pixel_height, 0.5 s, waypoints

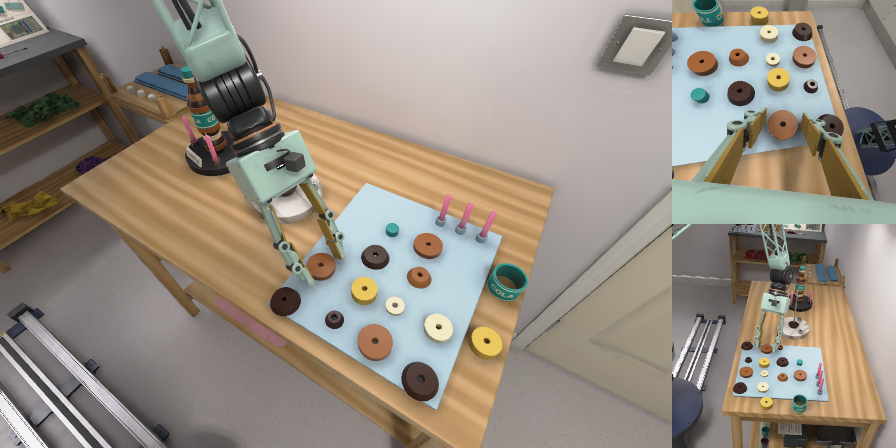R -48 527 353, 37 84 -40, -74 0 -68, 70. Camera 567, -2 76 64, 100 3 0

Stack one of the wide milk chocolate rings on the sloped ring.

R319259040500500500482
